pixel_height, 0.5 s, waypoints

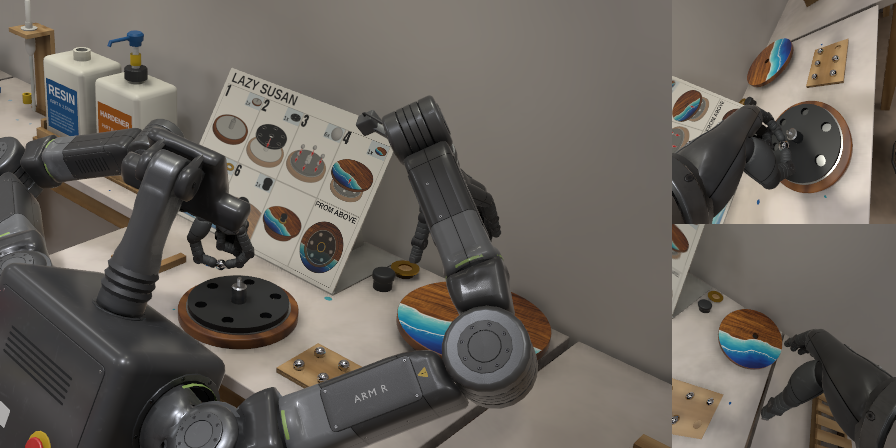R 198 645 1249, 0 100 0, 73 0 69, 96, tips 15 -12 123, 21 106 124, 4 106 125, -13 107 122, -28 104 102. L -125 807 1424, 0 100 0, -100 0 1, 5, tips 18 -32 106, 18 -60 108, 7 -45 63, -10 -42 56, -22 -42 51. Camera 890, 3 45 89, 100 -7 0

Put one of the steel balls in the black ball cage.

R443242245 L212283031500500501495t500495497i501506497m500500501r500500500l500500500
